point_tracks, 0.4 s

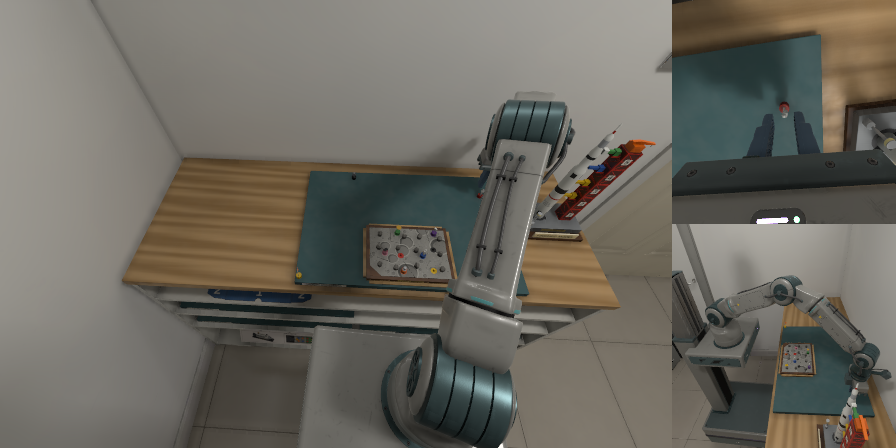R 467 -125 915, -1 57 82, 99 9 -5, 24. Base. Camera 755, 0 -58 -82
0: (504.3, 152.8, 0.816)
1: (478.6, 182.0, 0.916)
2: (492.9, 183.2, 0.914)
base: (0.000, 0.000, 0.000)

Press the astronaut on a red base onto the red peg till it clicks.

0: (498.8, 162.2, 0.844)
1: (474.4, 189.5, 0.943)
2: (488.3, 190.7, 0.941)
